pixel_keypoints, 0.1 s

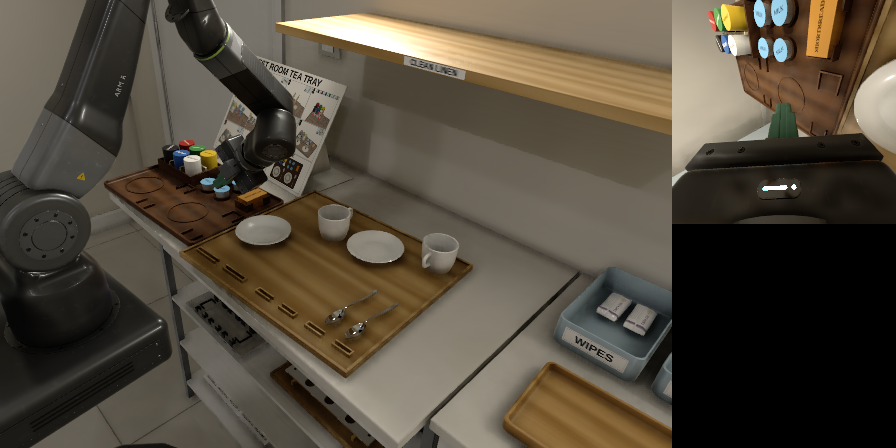R -257 -92 1081, -64 33 70, 51 86 6, 0. Base. Camera 1459, 4 -85 -52

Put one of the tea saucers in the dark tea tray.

R427409478397441481405458479 B500500500
